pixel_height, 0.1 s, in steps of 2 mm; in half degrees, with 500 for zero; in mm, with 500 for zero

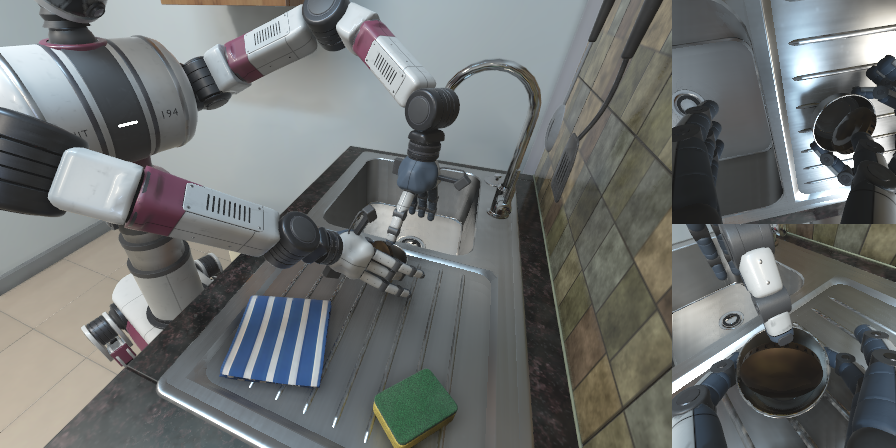R 102 433 481, 74 53 41, 48 0 -88, 75, tips 0 -49 145, 23 78 145, 0 44 147, -23 78 145. L 156 394 550, -6 99 -10, -58 -12 -81, 126, tips 0 81 142, 23 -74 147, 0 -74 147, -23 -74 147. Camera 1375, 0 58 81, 100 0 0

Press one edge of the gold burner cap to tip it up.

R386257471500500500485t500528496i500500500m500457488r500500500 L404224490496501503500t500504498
